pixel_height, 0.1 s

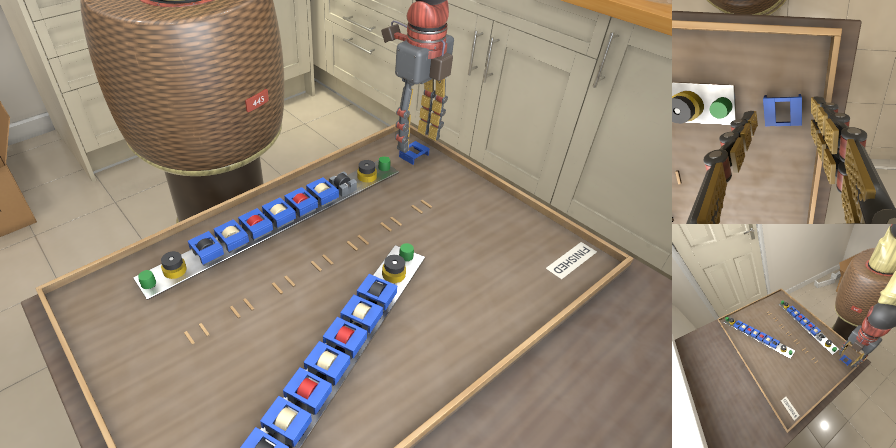R 137 541 838, 0 100 0, 74 0 68, 59. Base. Camera 599, -1 67 74, 100 2 0

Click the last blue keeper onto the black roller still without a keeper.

R415138047500501500500 B500500500
